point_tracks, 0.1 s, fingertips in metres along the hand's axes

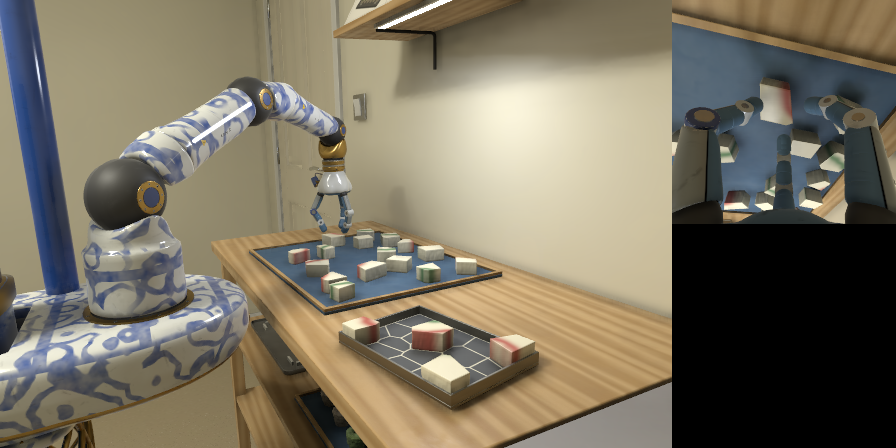R 2 6 1266, 5 98 20, 99 -7 10, 51, tips 0 -34 146, 29 16 147, -29 17 147. Base. Camera 310, -4 -98 -19
0: (333.5, 180.8, 1.241)
1: (322.7, 226.2, 1.262)
2: (348.8, 224.3, 1.269)
3 thumb: (0.000, -0.034, 0.146)
4 index: (0.029, 0.016, 0.147)
5 middle: (-0.029, 0.017, 0.147)
base: (0.000, 0.000, 0.000)

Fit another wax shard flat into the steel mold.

0: (333.0, 181.0, 1.241)
1: (322.3, 226.5, 1.261)
2: (348.4, 224.5, 1.269)
4 index: (0.029, 0.017, 0.147)
